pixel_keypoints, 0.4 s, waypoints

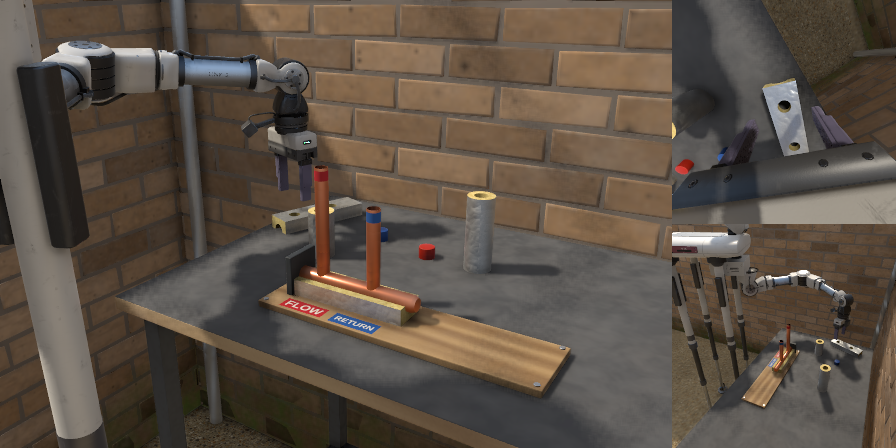R -84 -69 1344, 2 94 35, -57 -27 78, 75. Base. Camera 483, -2 -94 -35

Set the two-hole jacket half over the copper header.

R456407518469500522449484512 B500500500
